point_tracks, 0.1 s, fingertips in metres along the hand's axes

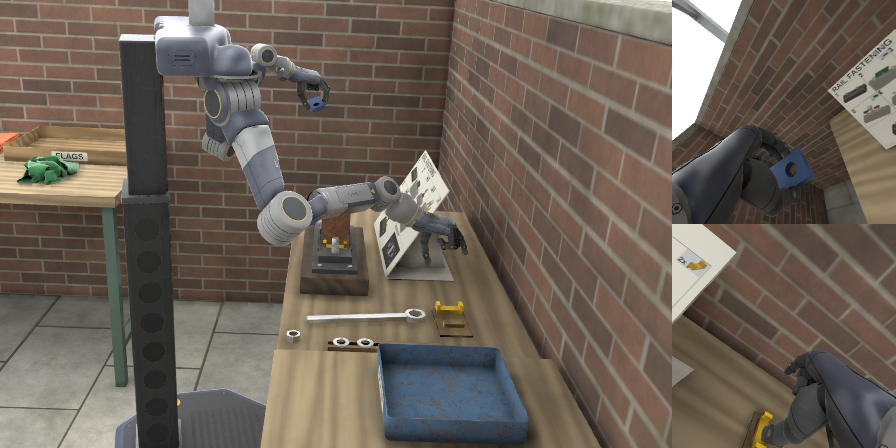R 275 77 1723, 28 88 38, 96 -26 -8, 53, tips 15 0 124, 15 94 126, 6 43 74, -10 40 66, -22 39 59. L -64 -395 2242, 23 75 62, -93 35 -8, 38, tips 16 -19 124, 24 -72 126, 6 -72 125, -10 -43 56, -22 -42 51. Base. Camera 820, 5 -93 -36
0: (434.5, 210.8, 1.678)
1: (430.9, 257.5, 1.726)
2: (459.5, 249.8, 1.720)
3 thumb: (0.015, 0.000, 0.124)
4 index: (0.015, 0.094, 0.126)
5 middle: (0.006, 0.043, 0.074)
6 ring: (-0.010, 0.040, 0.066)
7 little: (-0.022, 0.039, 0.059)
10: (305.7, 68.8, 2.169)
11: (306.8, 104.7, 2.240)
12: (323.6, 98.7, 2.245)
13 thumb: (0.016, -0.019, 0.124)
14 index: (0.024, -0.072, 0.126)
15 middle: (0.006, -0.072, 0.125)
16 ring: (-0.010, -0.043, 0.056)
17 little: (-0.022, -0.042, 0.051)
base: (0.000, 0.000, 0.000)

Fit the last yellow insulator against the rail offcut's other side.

0: (447.6, 227.1, 1.666)
1: (435.3, 273.5, 1.710)
2: (464.9, 270.2, 1.709)
3 thumb: (0.015, -0.001, 0.124)
7 little: (-0.021, 0.039, 0.059)
10: (305.7, 68.5, 2.168)
11: (308.9, 103.6, 2.240)
12: (321.4, 99.1, 2.244)
13 thumb: (0.019, -0.060, 0.109)
14 index: (0.022, -0.051, 0.119)
15 middle: (0.006, -0.051, 0.117)
17 little: (-0.021, -0.041, 0.052)
